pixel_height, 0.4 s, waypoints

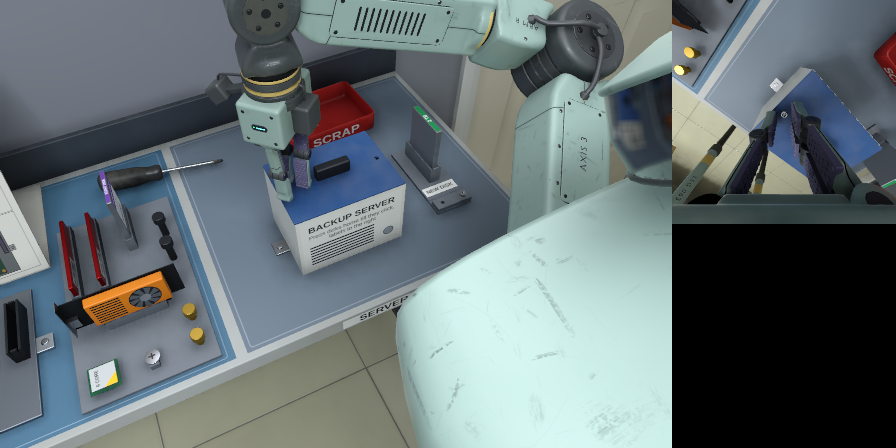R -82 477 475, 0 100 0, 37 0 93, 18. Camera 611, -3 77 64, 100 4 0

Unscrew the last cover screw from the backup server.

R285183133500610501500
